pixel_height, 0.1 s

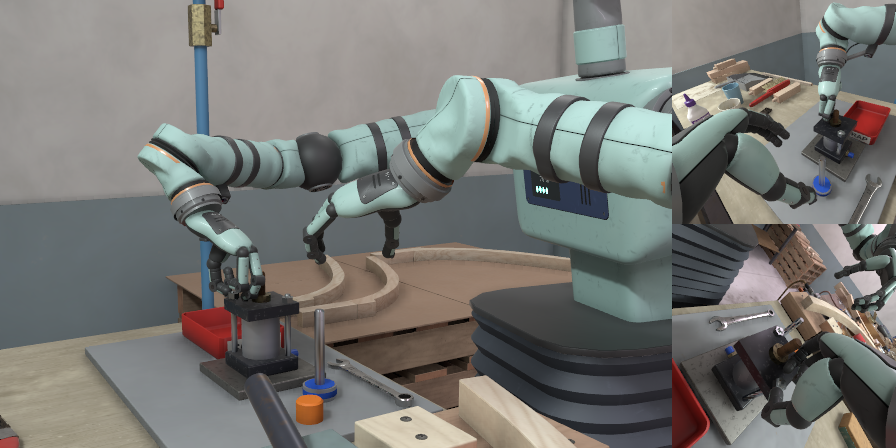R -127 236 911, 1 100 -1, 75 -1 -66, 11, tips 15 22 91, 14 57 92, 6 37 62. L 19 146 778, -7 82 57, 99 0 11, 60, tips 12 -3 105, 20 -75 105, 6 -76 105. Base. Camera 346, 0 15 99, 100 0 0

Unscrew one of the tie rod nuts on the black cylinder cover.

R234299111501508500499t499500499i500499500m500500500 L353248200500500500501t500500500i500500500m500500500 B500500500
